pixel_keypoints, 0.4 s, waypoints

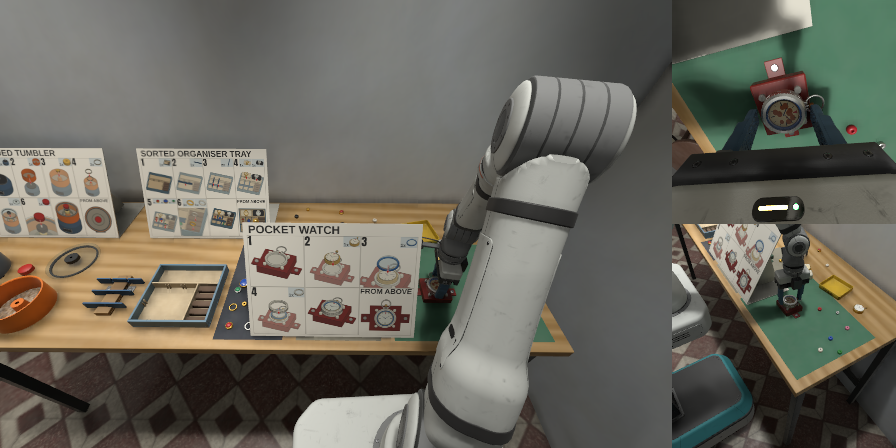R 288 167 793, 0 72 69, 16 -68 72, 64. Base. Camera 716, 0 -72 -69

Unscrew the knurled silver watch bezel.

R612546501590597517610576485 B500500500
